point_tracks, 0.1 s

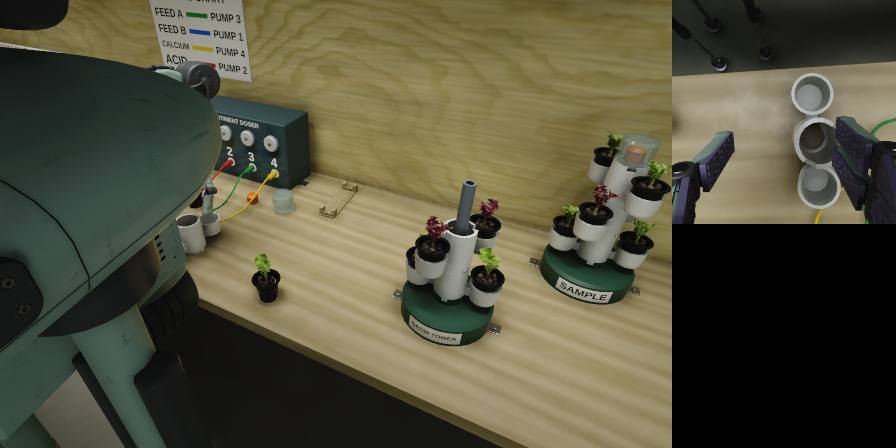R -303 -45 875, -15 94 31, -84 -28 46, 82. Base. Camera 606, -1 -82 -57
0: (193.5, 144.4, 0.839)
1: (208.1, 207.8, 0.852)
2: (174.9, 195.4, 0.899)
base: (0.000, 0.000, 0.000)

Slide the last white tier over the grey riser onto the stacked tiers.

0: (183.3, 146.7, 0.853)
1: (198.3, 208.8, 0.868)
2: (163.7, 197.0, 0.909)
